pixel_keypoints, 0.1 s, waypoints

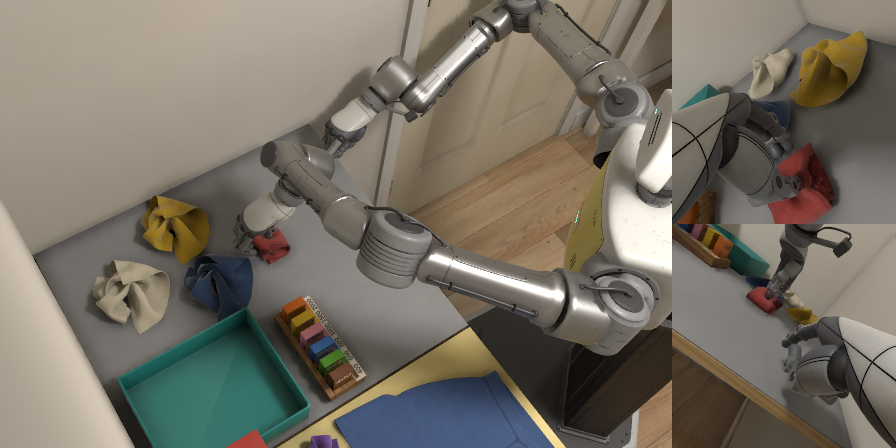R -1 -151 1843, -32 66 68, -72 29 -63, 0, tips 27 86 101, 32 119 131, 5 44 71, -10 41 63. L -167 29 1690, -8 53 84, 85 -40 33, 31, tips 15 -27 134, 25 -74 136, 7 -74 135, -11 -75 131. Base. Camera 1504, 6 -52 -85

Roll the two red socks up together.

R516343500502400500495403500t500500501i500500500m500500500r500500500 L431464505433511502409524496t500502500i500498499m500499500r500499500 B500500500
